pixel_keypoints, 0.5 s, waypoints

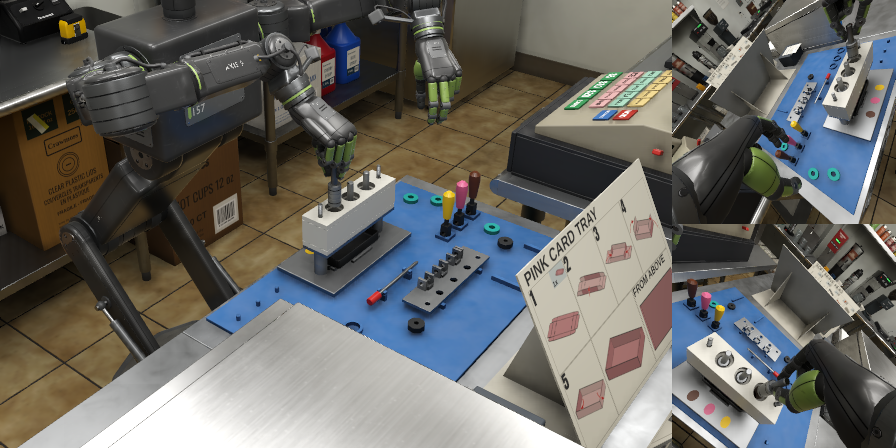R -2 -92 1407, 2 85 53, 88 24 -41, 1, tips 15 34 124, 16 56 126, 7 45 63, -10 43 56, -22 42 51. L 183 -226 1607, -1 84 54, -30 -52 80, 55, tips 15 -12 125, 24 -82 125, 6 -82 125, -10 -40 66, -21 -39 60. Base. Camera 908, 0 -84 -55

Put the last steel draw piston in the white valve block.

R497333504494426503502429505t502512496i502486495m500500500r501500500l501500501 L595243500584319498598340501t500499500i500501500m500501500r500500501l501500499 B500499500
